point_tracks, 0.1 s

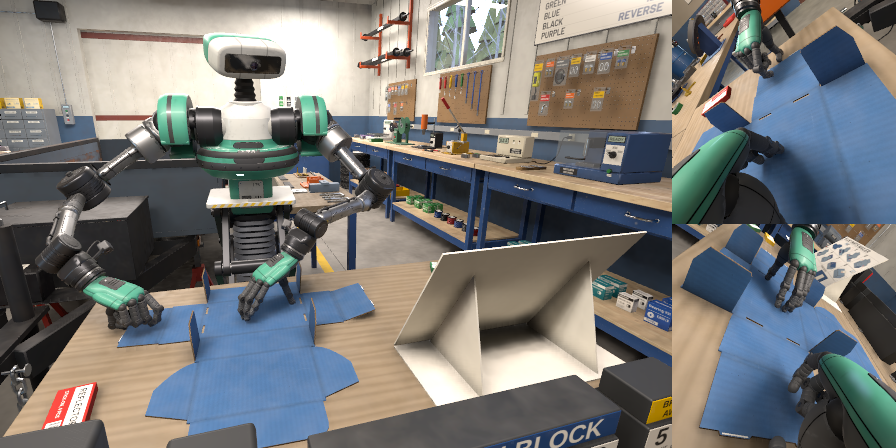R -427 228 800, 15 95 28, 99 -12 -12, 31, tips 14 14 108, 16 77 107, 6 44 74, -10 40 66, -21 39 60. L -161 195 875, -2 96 26, 86 -12 50, 96, tips 15 13 123, 21 -104 125, 4 -110 125, -12 -107 121, -28 -103 103. Base. Camera 1252, 0 -96 -29
0: (121.5, 278.0, 0.766)
1: (127.9, 328.9, 0.803)
2: (149.5, 327.0, 0.797)
3: (0.014, 0.014, 0.108)
4: (0.016, 0.077, 0.107)
5: (0.006, 0.044, 0.074)
6: (-0.010, 0.040, 0.066)
7: (-0.021, 0.039, 0.060)
10: (266.1, 257.5, 0.843)
11: (289.9, 299.6, 0.903)
12: (243.5, 310.6, 0.846)
13: (0.015, 0.013, 0.123)
14: (0.021, -0.104, 0.125)
15: (0.004, -0.110, 0.125)
16: (-0.012, -0.107, 0.121)
17: (-0.028, -0.103, 0.103)
base: (0.000, 0.000, 0.000)

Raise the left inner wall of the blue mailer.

0: (125.9, 270.9, 0.763)
1: (132.9, 322.2, 0.800)
2: (153.8, 320.2, 0.794)
3: (0.017, 0.016, 0.106)
4: (0.015, 0.078, 0.107)
6: (-0.010, 0.040, 0.067)
10: (266.1, 262.6, 0.845)
11: (290.7, 303.1, 0.908)
12: (244.7, 315.5, 0.851)
13: (0.015, 0.010, 0.124)
14: (0.021, -0.106, 0.125)
15: (0.003, -0.112, 0.125)
17: (-0.028, -0.105, 0.102)
